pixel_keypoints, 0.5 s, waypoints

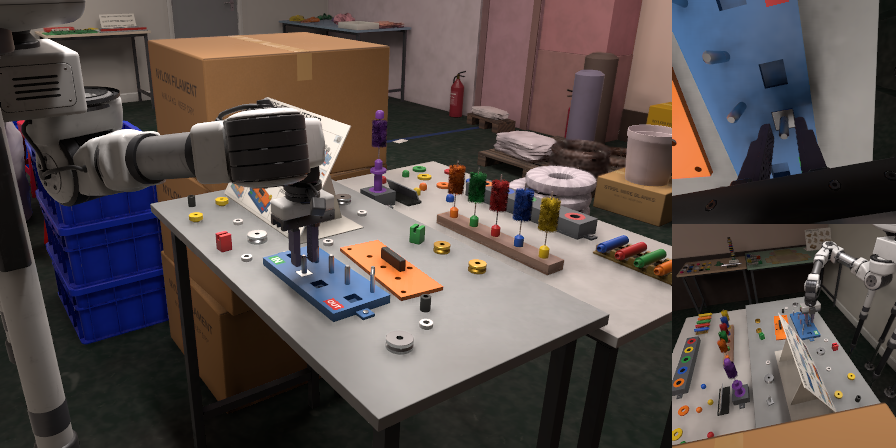R -61 63 1167, 0 92 38, -83 21 -52, 25. Base. Camera 550, 0 -93 -38

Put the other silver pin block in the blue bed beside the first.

R465399474
